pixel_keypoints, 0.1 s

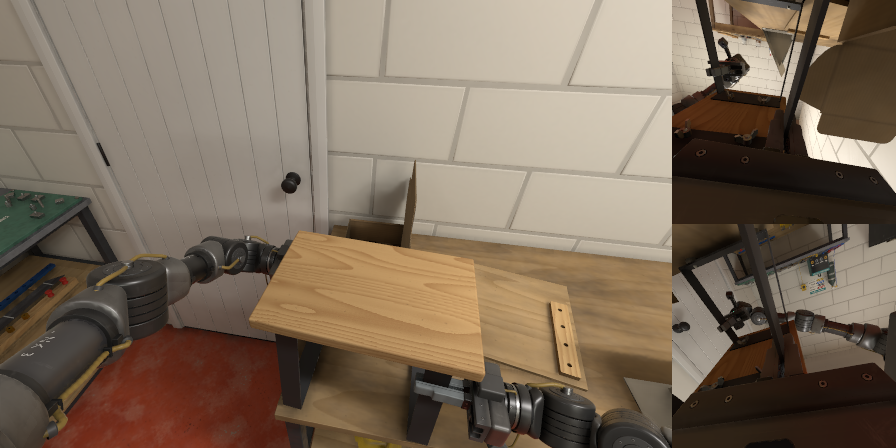R 140 260 531, -97 -16 20, -25 51 -82, 4. L -17 105 735, 97 14 -22, 26 -65 71, 4. Base. Camera 722, 0 -80 -61

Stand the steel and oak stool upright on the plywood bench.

R664767496586712526584766464 L443555497495552516487584477 B500500500
